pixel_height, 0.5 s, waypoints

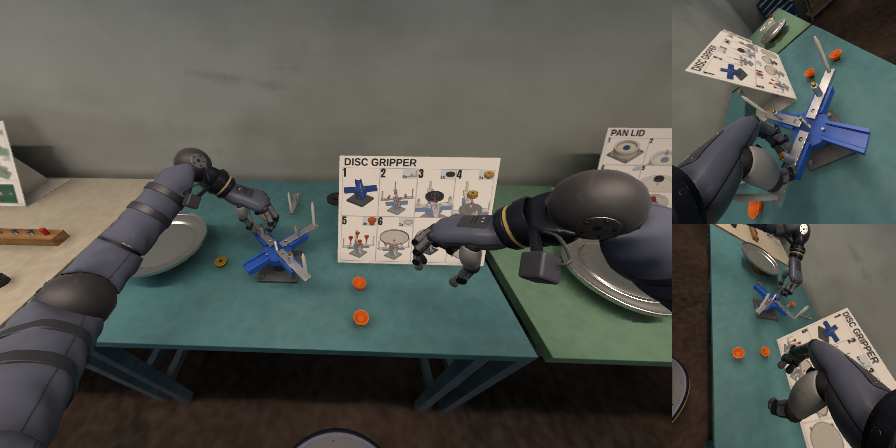R 183 345 255, 0 100 0, -74 0 67, 46, tips 15 16 124, 24 77 126, 6 77 125, -10 40 66, -22 39 59. L -206 444 467, 1 100 1, -100 2 -10, 22, tips 15 -28 124, 24 -66 126, 7 -65 125, -10 -42 60, -22 -40 55. Base. Head -3 42. Camera 548, 0 67 74, 100 0 0

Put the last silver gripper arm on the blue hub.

R437269203500500500499t500500500i500500500m500500500r500500500l500500500 L258221130500500500501t500501500i500499500m500500500r500501506l501501505
